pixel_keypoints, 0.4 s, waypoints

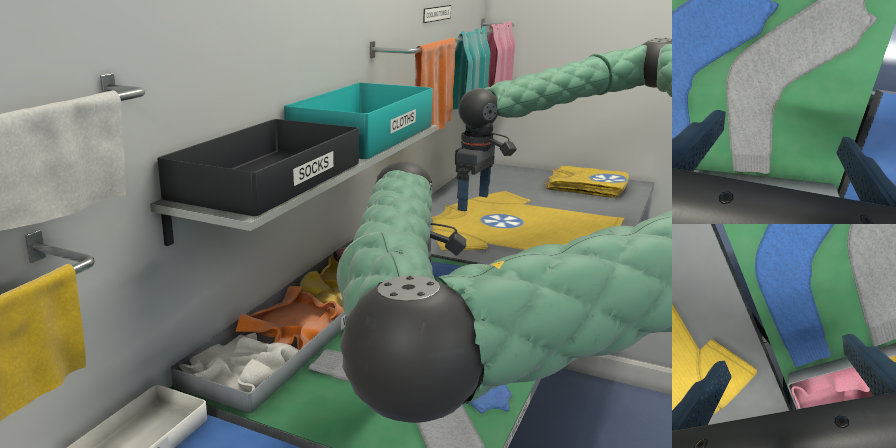R 317 -59 1598, 1 94 34, -56 29 -78, 110. L 105 144 1114, 2 94 34, -56 29 -78, 110. Base. Camera 684, -1 -94 -34

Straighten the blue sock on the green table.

R634395503637462495622478514 L586526537568640553598611518 B500500500
